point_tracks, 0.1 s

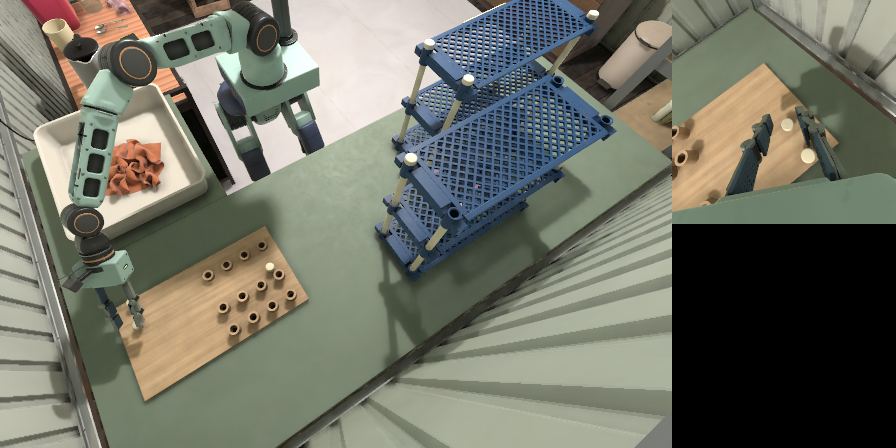R -531 242 847, 8 90 44, -99 11 -6, 42. Base. Camera 1738, 1 -41 -91
0: (108.7, 279.2, 0.795)
1: (138.8, 316.5, 0.849)
2: (113.6, 319.6, 0.846)
base: (0.000, 0.000, 0.000)

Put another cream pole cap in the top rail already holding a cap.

0: (109.5, 279.5, 0.798)
1: (139.4, 316.6, 0.852)
2: (114.3, 319.7, 0.848)
